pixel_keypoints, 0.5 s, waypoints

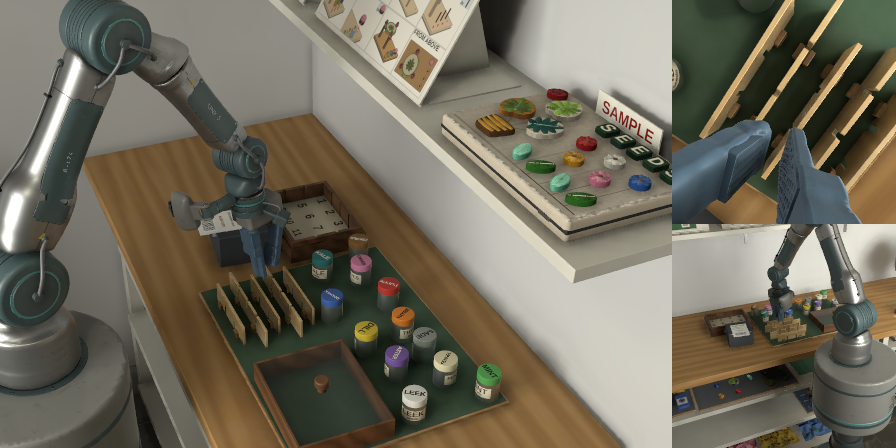R -143 85 1864, 12 84 53, -74 43 -52, 12. Base. Camera 1201, 1 -83 -56

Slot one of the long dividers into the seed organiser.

R408510483419585484403591487 B501500500
